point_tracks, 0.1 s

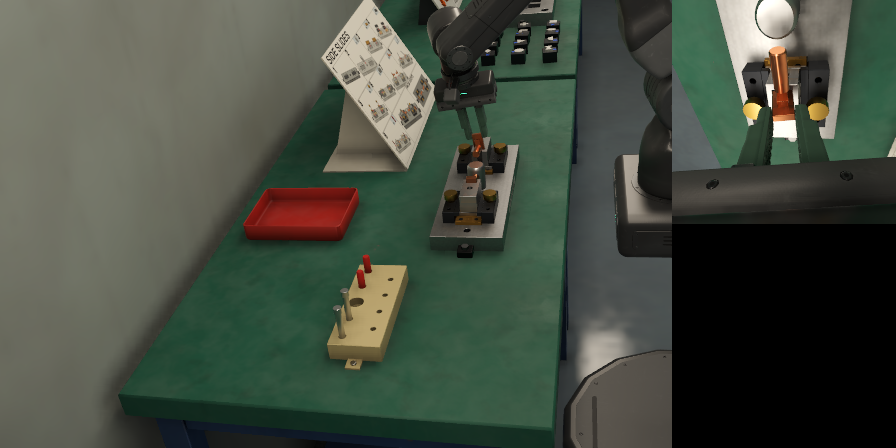R 275 -183 1638, 31 73 61, -93 11 35, 19. Base. Camera 830, -15 -85 -51
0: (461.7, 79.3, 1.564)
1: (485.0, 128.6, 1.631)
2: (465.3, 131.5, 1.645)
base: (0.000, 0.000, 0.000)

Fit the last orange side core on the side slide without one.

0: (466.7, 83.2, 1.553)
1: (481.7, 130.9, 1.633)
2: (471.5, 131.7, 1.639)
base: (0.000, 0.000, -0.001)
